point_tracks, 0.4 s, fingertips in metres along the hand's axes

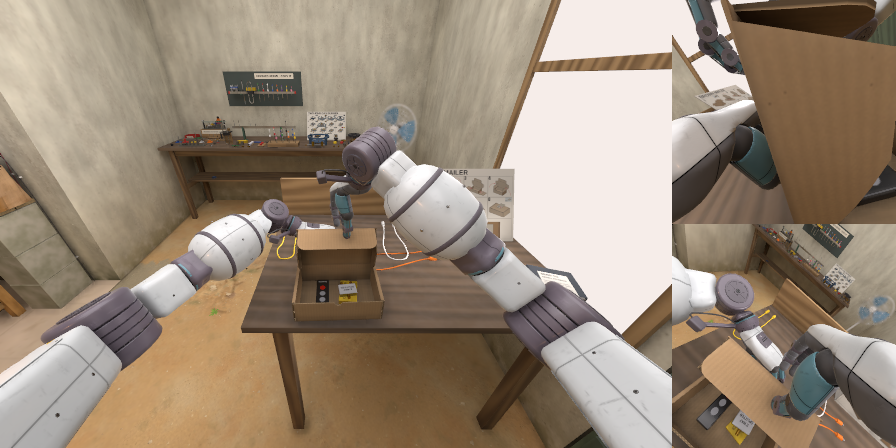R 19 5 682, 1 88 48, -25 -46 85, 48, tips 20 23 153, 30 91 155, 6 91 155. L -1 124 804, 40 84 36, -91 40 8, 24, tips 21 -36 153, 29 -80 155, 6 -81 155. Base. Head 0 31. Camera 1414, 0 -85 -52
0: (341.7, 184.2, 0.624)
1: (345.1, 230.6, 0.653)
2: (338.5, 219.4, 0.710)
3 thumb: (0.020, 0.023, 0.153)
4 index: (0.030, 0.091, 0.155)
5 middle: (0.006, 0.091, 0.155)
10: (319.4, 230.3, 0.761)
11: (328.7, 262.7, 0.806)
12: (340.8, 257.6, 0.803)
13 thumb: (0.021, -0.036, 0.153)
14 index: (0.029, -0.080, 0.155)
15 middle: (0.006, -0.081, 0.155)
base: (0.000, 0.000, 0.000)
head: (0.000, 0.550)

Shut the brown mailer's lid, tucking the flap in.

0: (341.8, 190.3, 0.608)
1: (344.0, 235.9, 0.647)
2: (338.1, 224.2, 0.696)
3 thumb: (0.022, 0.028, 0.153)
4 index: (0.030, 0.090, 0.155)
5 middle: (0.006, 0.090, 0.155)
10: (319.5, 230.3, 0.761)
11: (328.7, 262.7, 0.807)
12: (340.8, 257.6, 0.803)
13 thumb: (0.022, -0.036, 0.154)
